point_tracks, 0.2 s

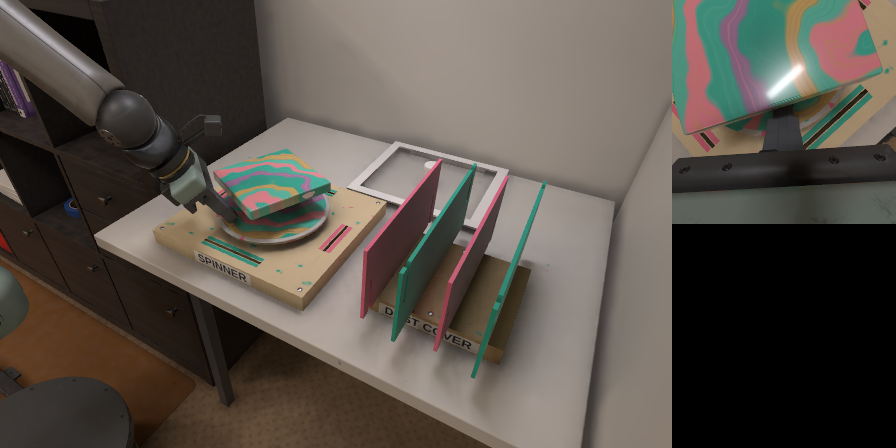R -185 -17 751, 47 57 67, 37 56 -74, 0. Base. Camera 507, 0 -80 -61
0: (177.9, 167.2, 0.671)
1: (226.7, 209.7, 0.759)
2: (228.9, 216.1, 0.744)
base: (0.000, 0.000, 0.000)

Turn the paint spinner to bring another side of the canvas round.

0: (177.0, 158.9, 0.696)
1: (225.6, 203.2, 0.778)
2: (226.2, 209.6, 0.763)
